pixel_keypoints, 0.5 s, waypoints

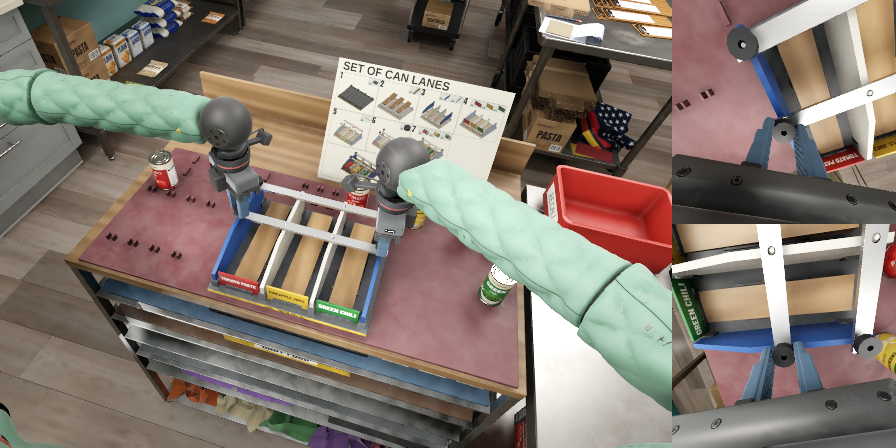R 93 40 829, -7 66 75, 15 -74 66, 24. L -201 -35 867, -7 65 75, 62 62 -48, 25. Camera 756, 7 -66 -75

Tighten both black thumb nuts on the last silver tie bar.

R556466499540538503549519496 L396408501405483499402464502
